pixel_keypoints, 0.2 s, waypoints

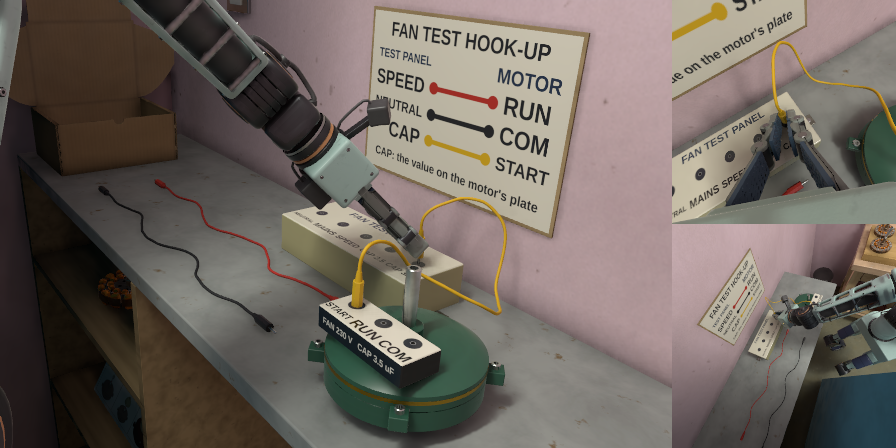R 94 19 845, 64 60 49, 32 37 -87, 11. Base. Camera 429, 5 -93 -38

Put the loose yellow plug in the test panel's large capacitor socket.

R513437502568520496574529507 B500500500
